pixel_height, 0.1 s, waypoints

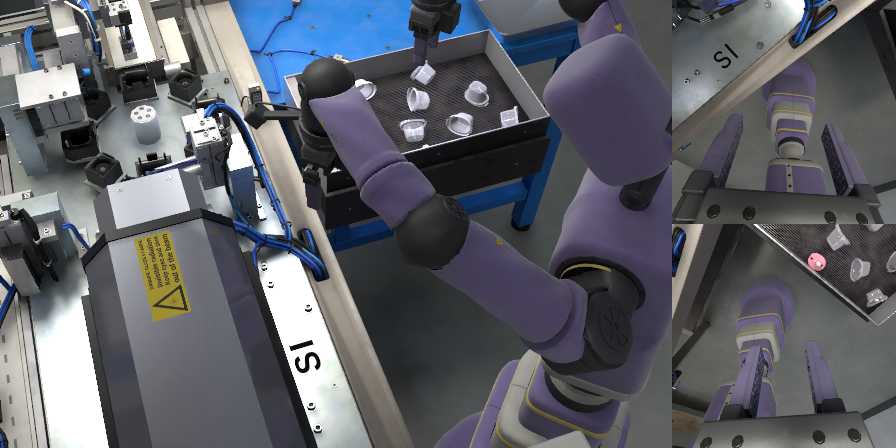R 143 837 966, 0 100 0, 47 0 88, 35. L -7 857 718, 0 100 0, 44 0 90, 68. Camera 1181, 0 80 60, 100 -1 0

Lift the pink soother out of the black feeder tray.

R427062291500520500499 L326180325500500500500
